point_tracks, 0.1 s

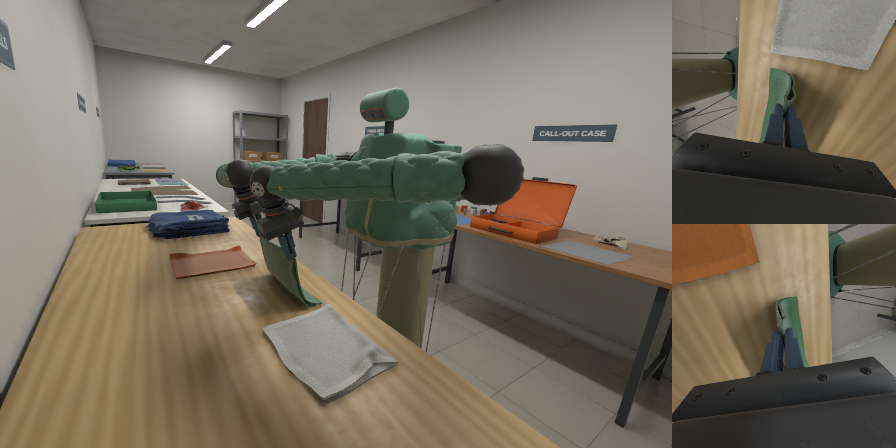R -258 27 1070, 21 89 40, 81 -39 44, 5. L -127 83 874, 22 89 40, -81 39 -44, 5. Base. Camera 1264, 6 -97 -24
0: (248.1, 198.5, 1.022)
1: (255.9, 232.5, 1.064)
2: (262.7, 229.5, 1.076)
10: (276.9, 213.8, 0.826)
11: (285.5, 254.6, 0.869)
12: (293.3, 250.7, 0.880)
base: (0.000, 0.000, 0.000)

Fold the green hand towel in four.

0: (240.1, 205.8, 1.013)
1: (250.1, 239.2, 1.058)
2: (256.6, 235.9, 1.068)
10: (267.8, 222.6, 0.818)
11: (278.7, 262.6, 0.863)
12: (286.3, 258.4, 0.873)
